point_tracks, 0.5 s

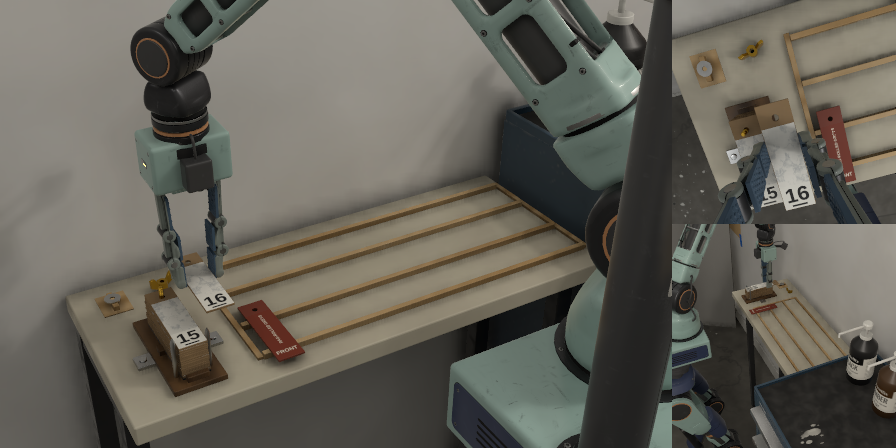R -172 49 1151, 1 85 53, 88 -26 40, 35. Base. Camera 738, -1 -86 -51
0: (185.8, 177.5, 1.088)
1: (174.3, 269.0, 1.140)
2: (216.2, 256.7, 1.161)
base: (0.000, 0.000, 0.000)

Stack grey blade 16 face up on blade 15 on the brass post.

0: (155.2, 195.9, 1.066)
1: (148.6, 287.7, 1.119)
2: (185.0, 276.8, 1.137)
